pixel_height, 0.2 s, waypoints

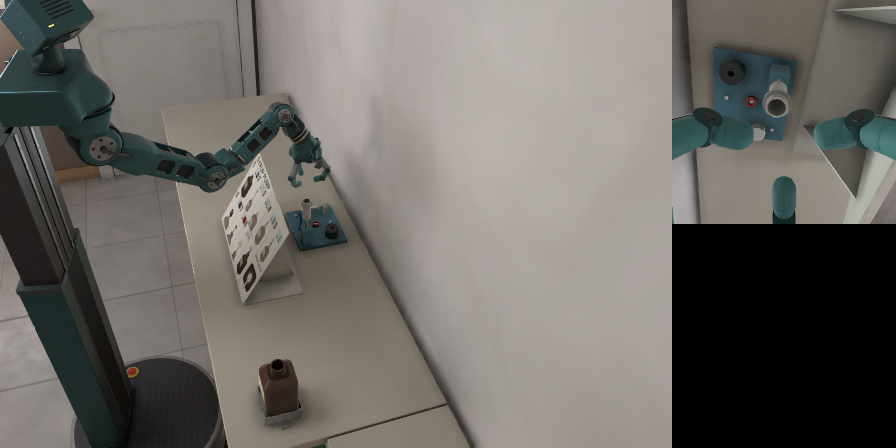R -57 1096 1462, 0 100 0, -100 0 5, 47, tips 0 -32 136, 28 16 136, -28 16 136. Base. Camera 1377, 2 66 75, 100 -3 0

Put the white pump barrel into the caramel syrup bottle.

R305185259500500500501t500500501i501500500m499500500 B500500500
